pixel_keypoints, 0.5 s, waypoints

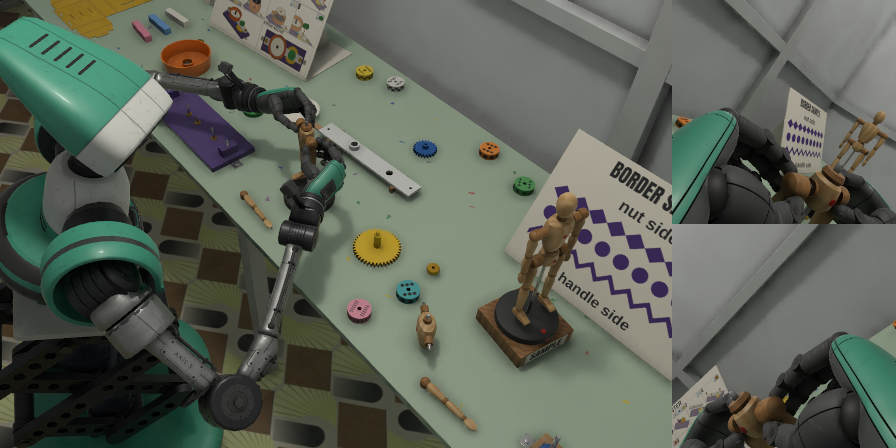R -46 -161 1420, -34 -68 65, 91 -40 6, 12, tips 14 31 125, 21 61 126, 4 56 125, -13 52 121, -27 54 109. L -76 -218 1472, 42 75 -51, -88 48 -1, 12, tips 14 -32 124, 20 -62 125, 5 -56 125, -12 -54 121, -28 -56 109. Base. Camera 1126, 0 -67 -74

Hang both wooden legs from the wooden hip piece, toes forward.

R497438500472387500481381500t501521493i499486495m500495498r501496498l500501500 L445297498461354498469348497t502483495i500511496m500504498 B500500500
